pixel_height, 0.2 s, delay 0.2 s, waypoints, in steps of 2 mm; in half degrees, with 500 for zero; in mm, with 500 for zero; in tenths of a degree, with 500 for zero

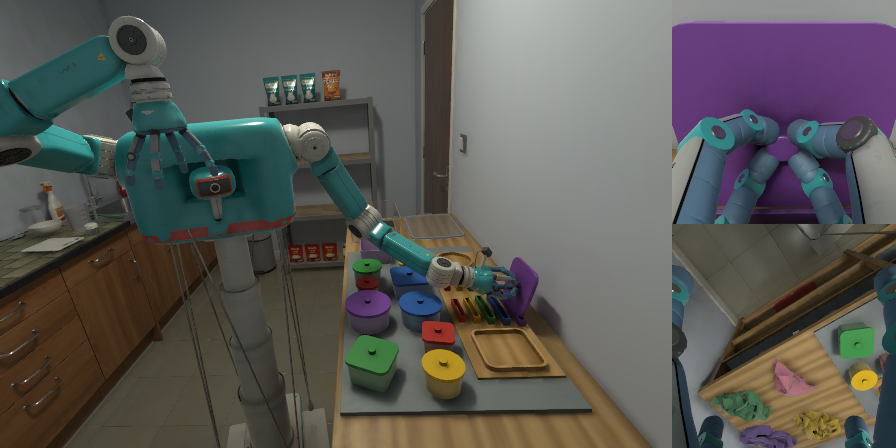R -308 99 607, 0 100 0, 99 0 15, 126, tips 0 -73 123, 72 0 123, 0 72 123, -72 0 123. L 465 535 840, 97 24 -6, 12 -69 -71, 12, tips 0 12 121, 13 0 121, 0 -14 122, -13 0 121. Base. Camera 1485, -3 34 94, 100 9 0

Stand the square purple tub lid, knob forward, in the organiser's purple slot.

R172174693500500500500t500500500 L513286472500499496488t500477484i466498472m500535470r534498470 B500500500
